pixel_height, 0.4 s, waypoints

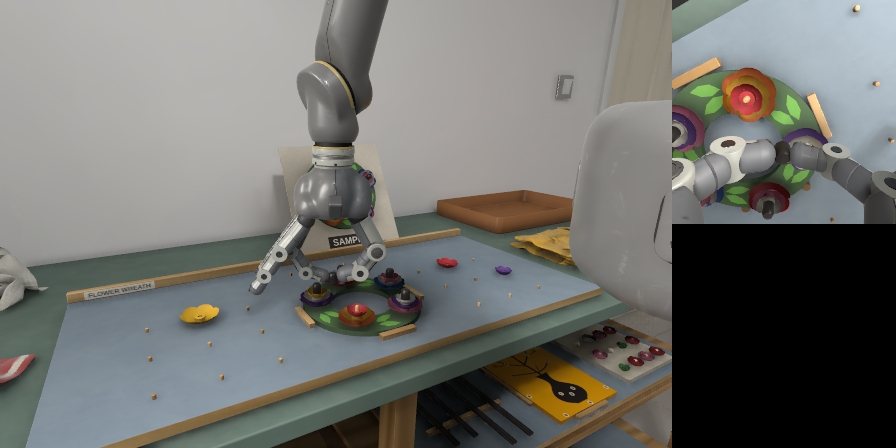R -6 245 569, -1 100 1, -100 -1 1, 11, tips 0 -19 158, 30 110 169, 0 15 160, -30 113 167. Base. Camera 327, 0 27 96, 100 0 0

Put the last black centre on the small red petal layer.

R355297069499505499489t500502499i500500500m500495498r500500500 B500500500
